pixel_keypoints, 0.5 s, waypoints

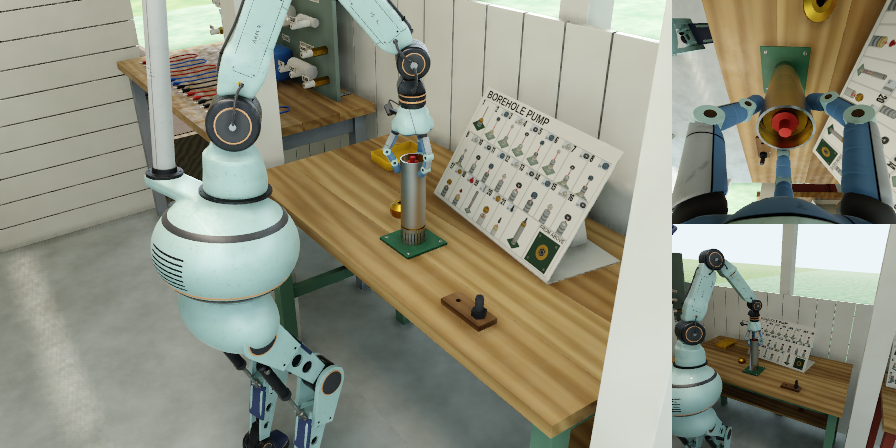R 177 -134 1606, 5 87 49, 100 -7 1, 54, tips 0 -34 147, 32 17 146, -31 16 146. Base. Camera 880, -6 -87 -49

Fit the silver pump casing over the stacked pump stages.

R576339501568406515584418487t500506499i481497495m518497495 B500500500
